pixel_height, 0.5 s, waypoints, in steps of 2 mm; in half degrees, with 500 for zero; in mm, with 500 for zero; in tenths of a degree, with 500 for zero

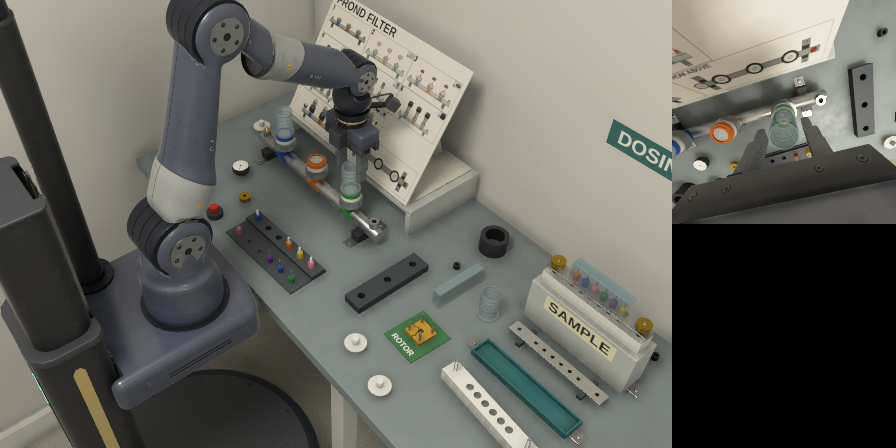R 26 943 1107, 0 100 -1, 62 -1 -79, 50. Base. Camera 1892, 0 70 71, 100 1 0

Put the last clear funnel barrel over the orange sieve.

R378171492501500499500 B501500500
